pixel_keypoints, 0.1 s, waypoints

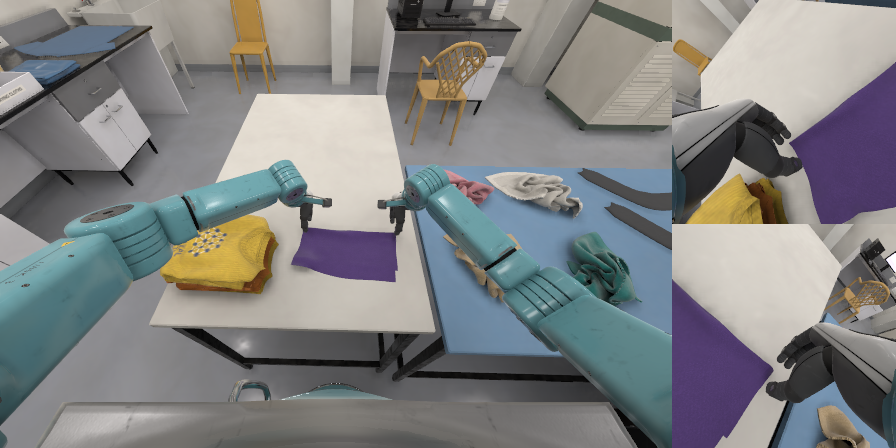R 172 3 715, -1 77 64, 4 -64 77, 34, tips 15 22 124, 21 71 125, 4 72 125. L -85 -5 722, -1 77 64, -3 64 -77, 34, tips 15 -22 125, 21 -72 126, 4 -72 125. Base. Head 0 52. Camera 1447, 0 -62 -79

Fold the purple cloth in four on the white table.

R566447502560508505557492496t500501500i500499500m500499500 L467443502469506495471486505t500500500i500500499m500499499 B500499500 E500500
